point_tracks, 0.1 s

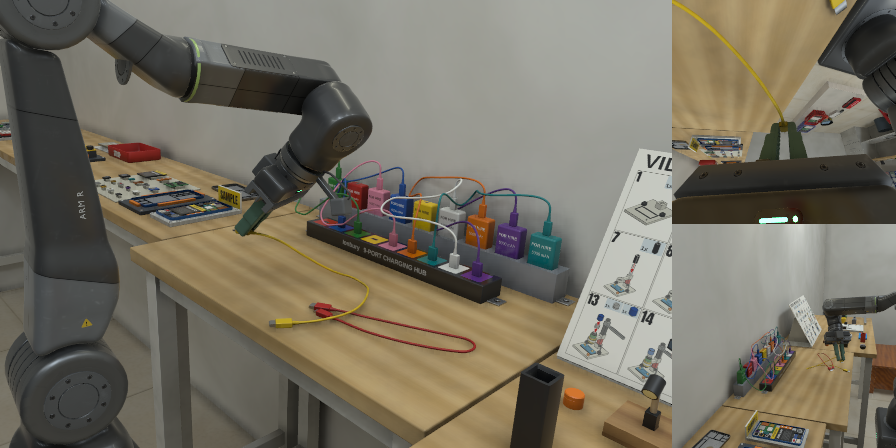R -135 2 895, -62 63 47, -42 25 -87, 11. Base. Camera 385, 4 -95 -29
0: (292.4, 171.4, 0.838)
1: (252.3, 221.5, 0.909)
2: (241.1, 226.7, 0.881)
base: (0.000, 0.000, 0.000)

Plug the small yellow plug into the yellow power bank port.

0: (294.1, 162.5, 0.837)
1: (255.0, 215.1, 0.906)
2: (247.9, 218.9, 0.889)
